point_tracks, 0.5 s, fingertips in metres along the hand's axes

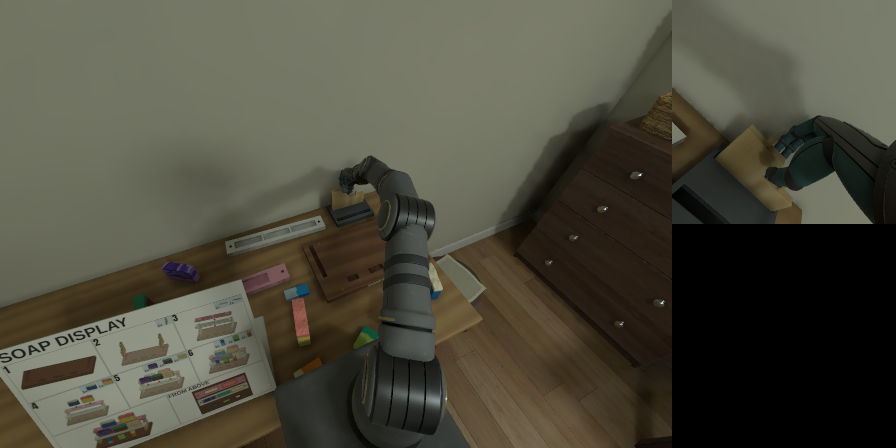R 37 -126 987, -6 56 83, -40 -77 49, 21, tips 13 23 104, 20 56 106, 6 57 106. Base. Camera 735, 0 -67 -74
0: (349.0, 162.6, 0.887)
1: (347.9, 191.7, 0.977)
2: (343.1, 183.5, 0.997)
3 thumb: (0.013, 0.023, 0.104)
4 index: (0.020, 0.056, 0.106)
5 middle: (0.006, 0.057, 0.106)
base: (0.000, 0.000, 0.000)

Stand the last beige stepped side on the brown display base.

0: (347.7, 176.5, 0.933)
1: (346.8, 203.0, 1.023)
2: (342.2, 195.0, 1.043)
5 middle: (0.006, 0.056, 0.106)
